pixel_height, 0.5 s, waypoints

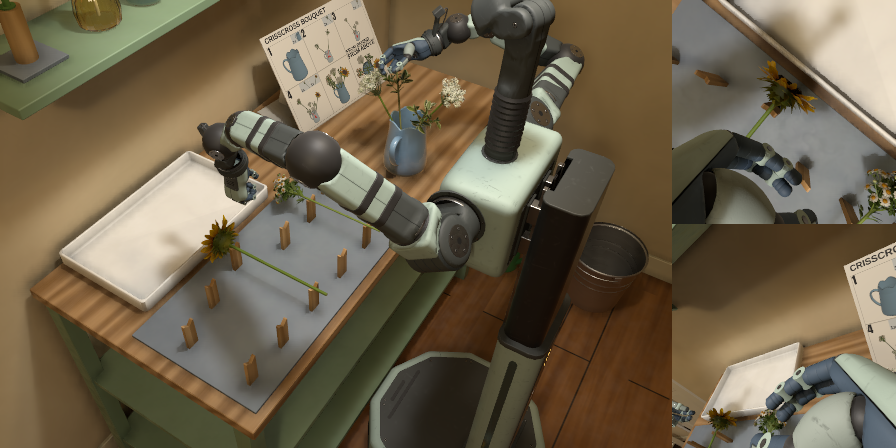R 126 844 1353, -50 20 -84, -79 30 54, 20, tips 12 23 105, 20 55 105, 5 56 105, -9 34 56. L -185 956 1071, 43 57 69, 30 -82 49, 20, tips 12 -23 104, 20 -55 106, 6 -56 105, -8 -34 55. Base. Camera 1184, 0 71 70, 100 0 0

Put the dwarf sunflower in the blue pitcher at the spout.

R320109290477528445499t500500500i500500500m500500500r500500499 L251183228500500500500t500500500i500500500m500500500r500500499 B500500500
